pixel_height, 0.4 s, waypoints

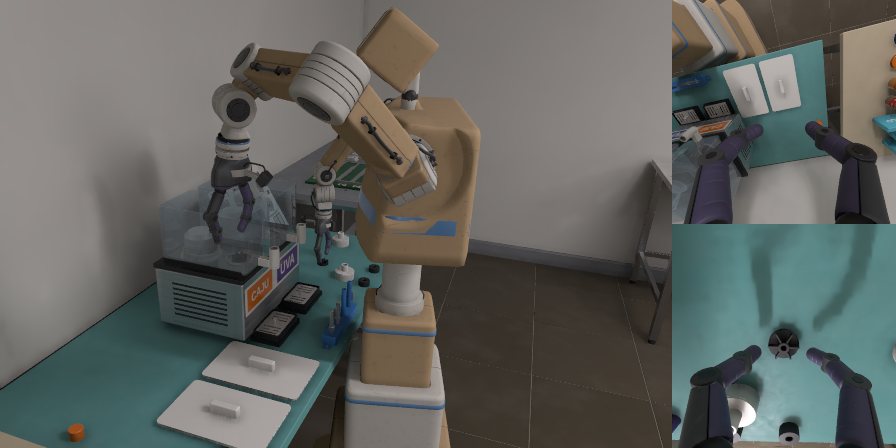R -25 831 1787, 1 100 0, 35 0 94, 52, tips 0 -35 146, 0 34 147. L -189 393 945, -8 100 4, -50 0 -86, 48, tips 0 33 146, 0 -32 146. Base. Camera 868, 1 37 93, 100 -3 0

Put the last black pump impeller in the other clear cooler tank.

R322259015500501501501t500500500i500500500 L229229474500501500501t500500499i500500500
